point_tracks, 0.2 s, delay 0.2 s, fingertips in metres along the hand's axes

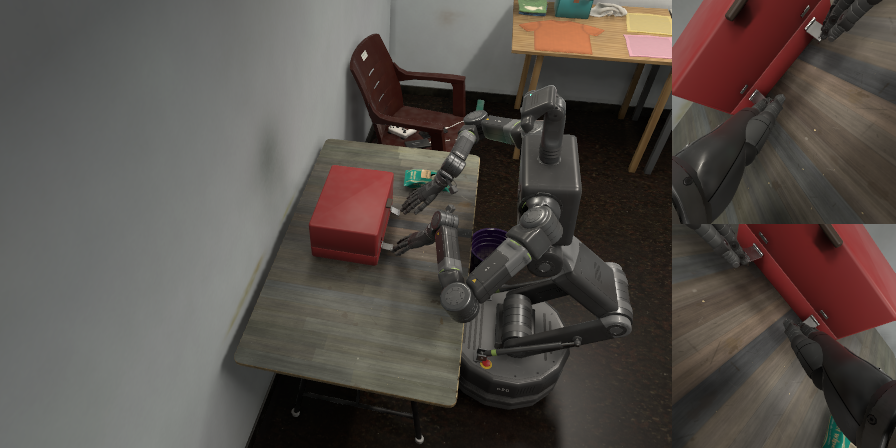R 367 -51 2139, 21 69 69, -98 16 13, 30, tips 55 104 74, 26 143 97, 4 154 101, -18 145 98, -40 123 85. L 312 112 1979, 19 75 63, 86 19 -48, 28, tips 56 -104 75, 27 -144 97, 4 -150 106, -18 -145 97, -40 -121 88. Base. Camera 2257, -4 -71 -71
0: (426.3, 187.2, 2.056)
1: (435.6, 208.8, 2.136)
2: (422.7, 210.9, 2.142)
3 thumb: (0.055, 0.104, 0.074)
4 index: (0.026, 0.143, 0.097)
5 middle: (0.004, 0.154, 0.101)
6 ring: (-0.018, 0.145, 0.098)
7 little: (-0.040, 0.123, 0.085)
10: (418.3, 229.3, 1.903)
11: (427.8, 255.5, 1.967)
12: (415.3, 252.6, 1.991)
13 thumb: (0.056, -0.104, 0.075)
14 index: (0.027, -0.144, 0.097)
15 middle: (0.004, -0.150, 0.106)
16 ring: (-0.018, -0.145, 0.097)
17 little: (-0.040, -0.121, 0.088)
base: (0.000, 0.000, 0.000)

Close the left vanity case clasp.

0: (427.3, 185.4, 2.051)
1: (434.9, 207.4, 2.133)
2: (422.1, 209.1, 2.138)
4 index: (0.027, 0.143, 0.097)
5 middle: (0.004, 0.153, 0.102)
6 ring: (-0.018, 0.144, 0.097)
10: (419.1, 228.3, 1.895)
11: (427.1, 254.4, 1.964)
12: (413.5, 250.6, 1.987)
13 thumb: (0.055, -0.104, 0.075)
14 index: (0.027, -0.144, 0.096)
15 middle: (0.004, -0.158, 0.094)
17 little: (-0.040, -0.123, 0.085)
